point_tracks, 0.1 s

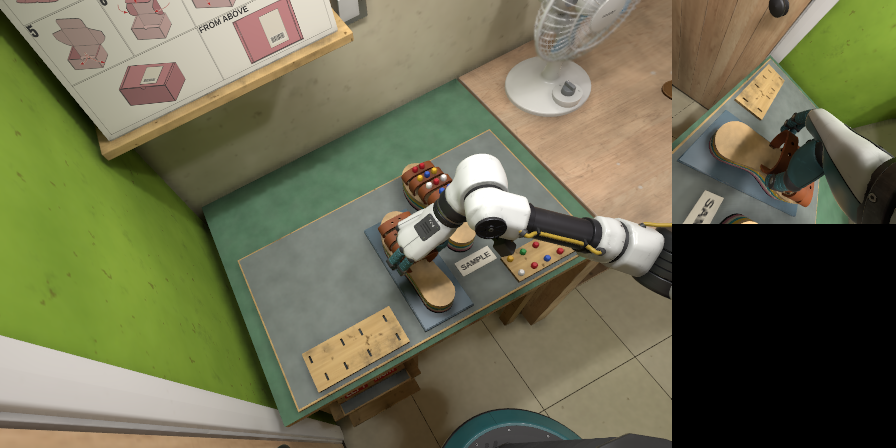R 165 66 824, 12 36 93, -88 47 -7, 70, tips 15 4 125, 23 90 126, 6 90 125, -10 42 56, -22 42 51. Base. Camera 896, -17 -46 -87
0: (423.5, 236.3, 0.713)
1: (438.4, 245.7, 0.827)
2: (398.6, 267.3, 0.821)
3: (0.015, 0.004, 0.125)
4: (0.023, 0.090, 0.126)
5: (0.006, 0.090, 0.125)
6: (-0.010, 0.042, 0.056)
7: (-0.022, 0.042, 0.051)
base: (0.000, 0.000, 0.000)

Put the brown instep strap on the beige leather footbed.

0: (425.2, 236.3, 0.714)
1: (436.6, 247.5, 0.828)
2: (403.4, 265.4, 0.822)
3: (0.016, 0.017, 0.125)
4: (0.023, 0.083, 0.126)
5: (0.006, 0.083, 0.125)
6: (-0.011, 0.043, 0.056)
7: (-0.021, 0.041, 0.051)
